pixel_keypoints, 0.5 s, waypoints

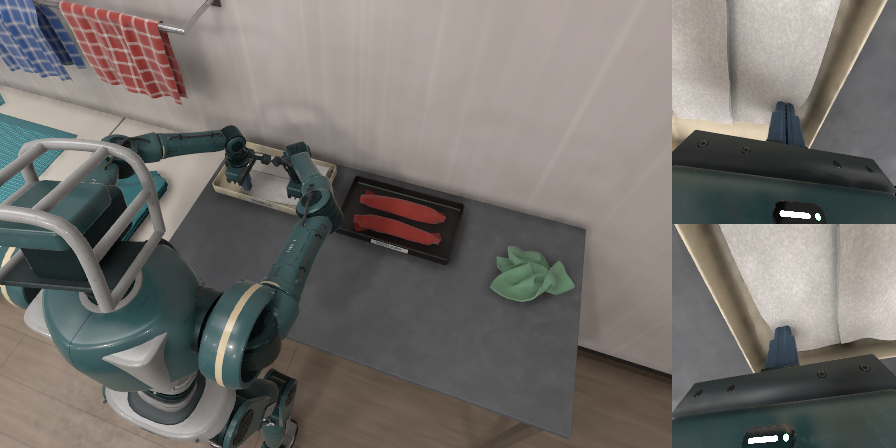R -97 -73 1377, 4 55 83, 34 -79 51, 0. L -281 -122 1416, 4 55 83, -33 80 -51, 0. Base. Camera 1122, -3 -56 -83

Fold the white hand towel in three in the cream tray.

R464424498467465498469458498 L403402498409445496414435500 B500500500
